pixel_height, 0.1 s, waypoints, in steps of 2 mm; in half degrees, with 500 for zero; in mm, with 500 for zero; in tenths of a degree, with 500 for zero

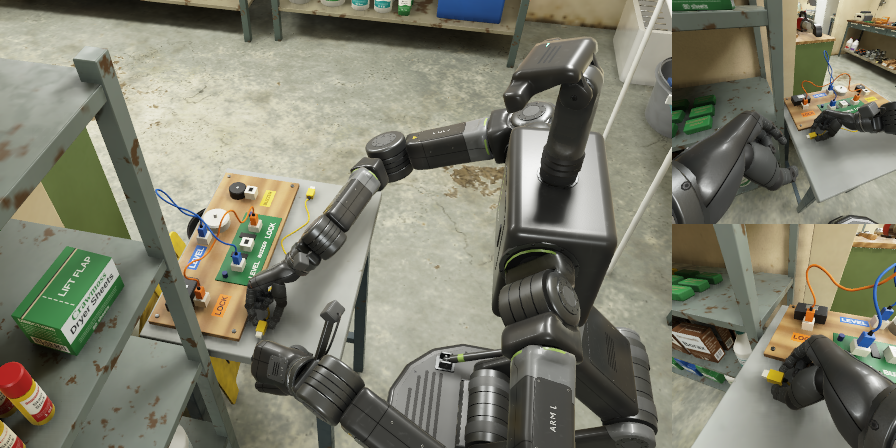R -161 1036 677, -13 82 -56, -97 0 22, 10, tips 16 28 124, 16 63 125, 6 44 74, -10 40 66, -22 39 59. L -88 874 509, 13 82 56, 98 0 -22, 23, tips 15 -20 124, 15 -73 126, 6 -43 74, -10 -40 66, -21 -39 59. Base. Camera 1910, -1 74 68, 100 1 0

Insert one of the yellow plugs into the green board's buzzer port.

R262320437501500501496t499503500i500496500m501500499r499500500l500500500 L287352518500500500499t500500500i500500500m500500500r500500500l501500499 B500500500
